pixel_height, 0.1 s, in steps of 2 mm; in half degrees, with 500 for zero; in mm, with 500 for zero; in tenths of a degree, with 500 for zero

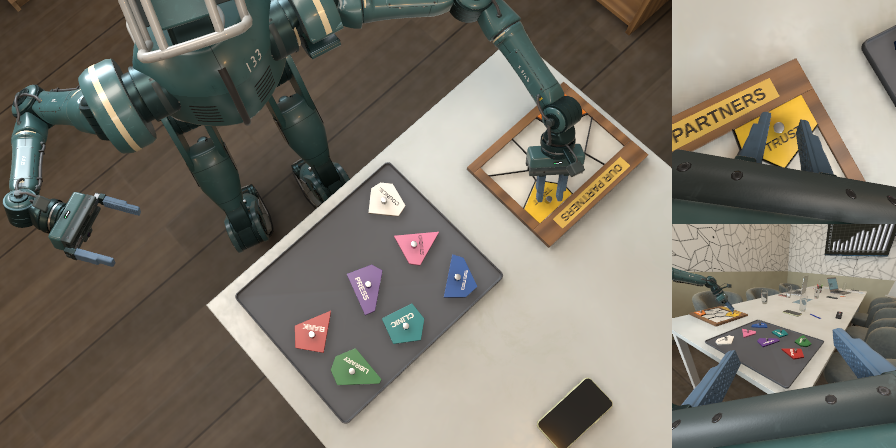R -520 1246 367, 96 7 -27, -24 -28 -93, 110. L 357 1462 501, 2 85 -52, -100 1 -3, 32. Base. Camera 2271, -8 95 29, 100 8 0

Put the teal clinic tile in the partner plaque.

R120234513 L540200416499501500500 B500500500
